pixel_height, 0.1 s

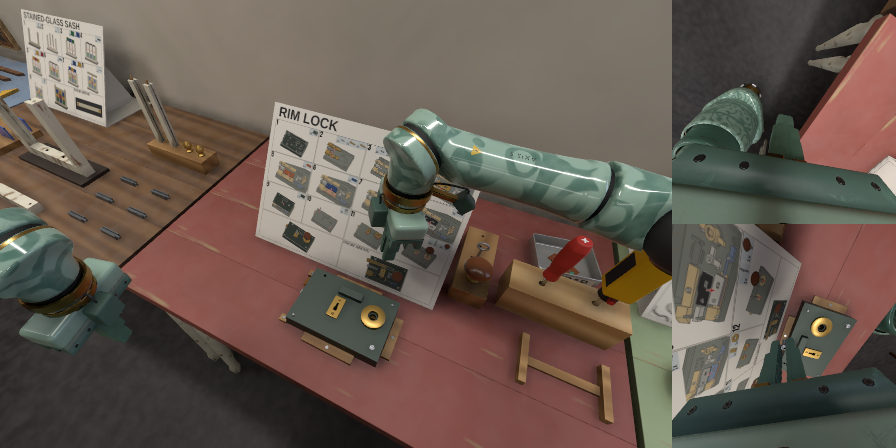R 91 433 328, -7 100 -1, 8 -1 -100, 8. L -333 467 194, 0 100 0, 21 0 98, 0. Base. Head 0 48. Camera 565, 0 74 67, 100 0 0

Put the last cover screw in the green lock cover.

R358255108501489501492 L119332098500500500501 B500500500
